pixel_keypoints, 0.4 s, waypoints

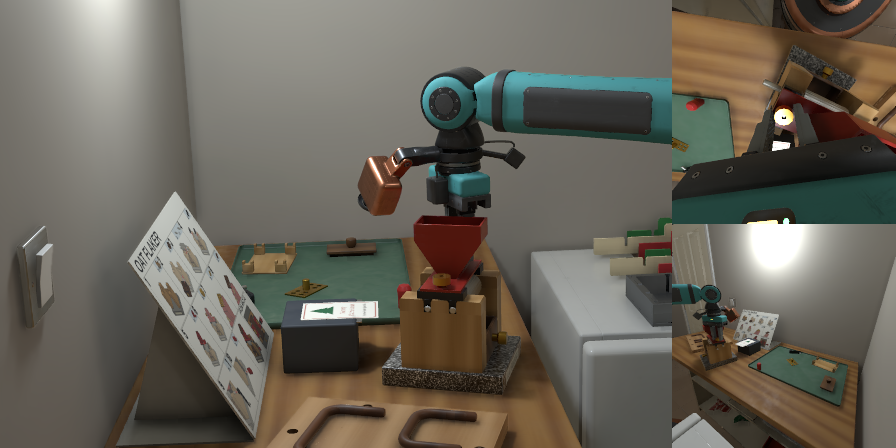R 182 39 1644, 5 97 25, 35 22 -91, 27. Base. Camera 616, -5 -97 -25

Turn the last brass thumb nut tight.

R621419500617533497628543503 B500500500
